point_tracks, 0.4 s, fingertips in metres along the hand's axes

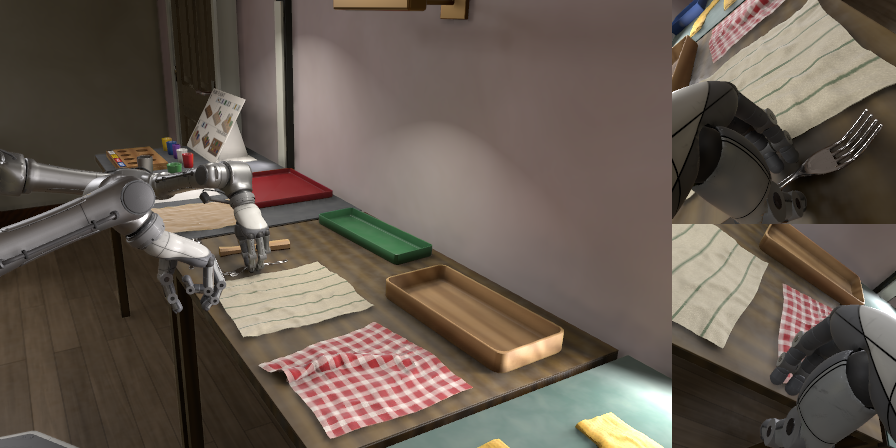R -254 137 1064, -1 94 34, 94 -11 33, 32, tips 15 27 135, 25 75 135, 6 74 135, -11 44 71. L -215 100 1527, 1 95 30, -54 -25 80, 25, tips 15 -30 134, 25 -72 135, 7 -72 135, -11 -44 71. Base. Camera 626, 1 -94 -34
0: (185.3, 237.2, 1.024)
1: (175.4, 303.2, 1.056)
2: (205.2, 298.7, 1.073)
3 thumb: (0.015, 0.027, 0.135)
4 index: (0.025, 0.075, 0.135)
5 middle: (0.006, 0.074, 0.135)
6 ring: (-0.011, 0.044, 0.071)
10: (247.2, 217.3, 1.491)
11: (246.1, 260.1, 1.545)
12: (253.9, 265.5, 1.509)
13 thumb: (0.015, -0.030, 0.134)
14 index: (0.025, -0.072, 0.135)
15 middle: (0.007, -0.072, 0.135)
16 ring: (-0.011, -0.044, 0.071)
base: (0.000, 0.000, 0.000)

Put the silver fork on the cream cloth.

0: (185.4, 237.3, 1.024)
1: (175.5, 303.3, 1.056)
2: (205.4, 298.8, 1.073)
3 thumb: (0.014, 0.027, 0.134)
4 index: (0.025, 0.075, 0.136)
5 middle: (0.006, 0.074, 0.136)
6 ring: (-0.011, 0.044, 0.072)
10: (247.2, 217.4, 1.491)
11: (247.0, 260.8, 1.541)
12: (253.0, 265.0, 1.513)
13 thumb: (0.016, -0.035, 0.134)
14 index: (0.026, -0.066, 0.135)
15 middle: (0.007, -0.066, 0.135)
